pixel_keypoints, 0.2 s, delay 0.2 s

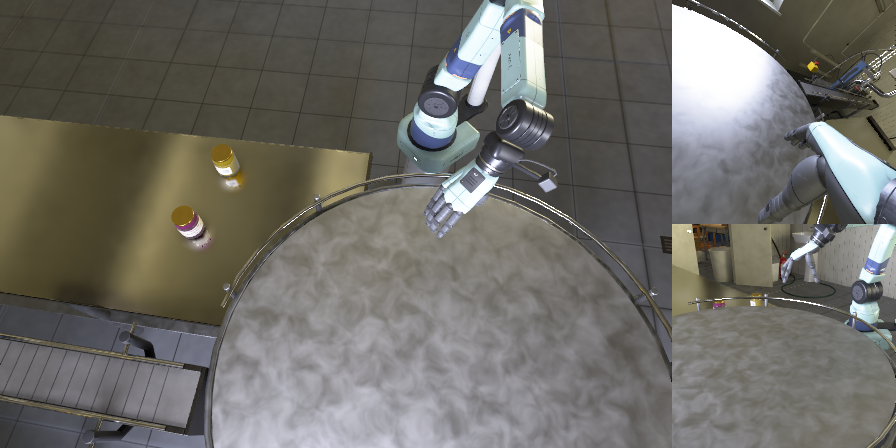R 266 -16 932, 5 43 90, -81 55 -22, 96, tips 15 -12 123, 21 106 124, 4 106 125, -13 107 122, -28 104 102. Camera 1223, -5 -43 -90

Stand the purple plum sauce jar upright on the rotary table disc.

R623446507631467506591510505
